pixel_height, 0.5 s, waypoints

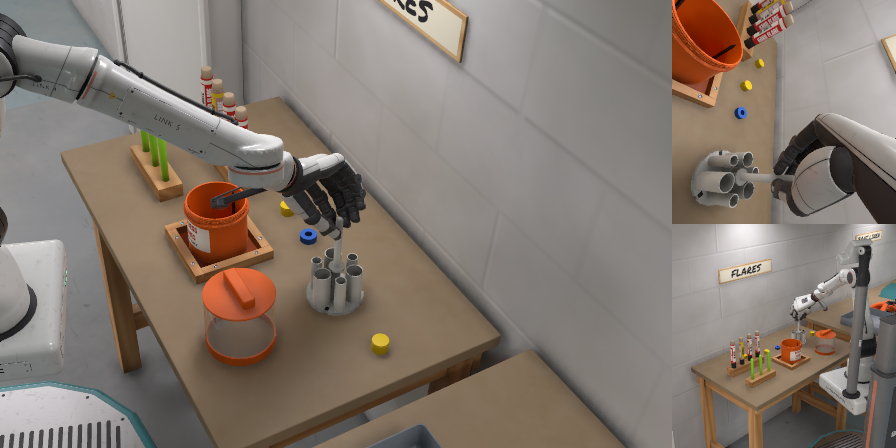R 45 1012 1180, 53 85 -7, 12 1 99, 5, tips 22 55 175, 29 82 177, 5 82 178, -18 79 173, -39 82 155. Camera 1192, 3 65 76, 100 -5 0

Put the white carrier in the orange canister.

R333226182500500500495t499507498i500495499m501495498r500499500l500498500
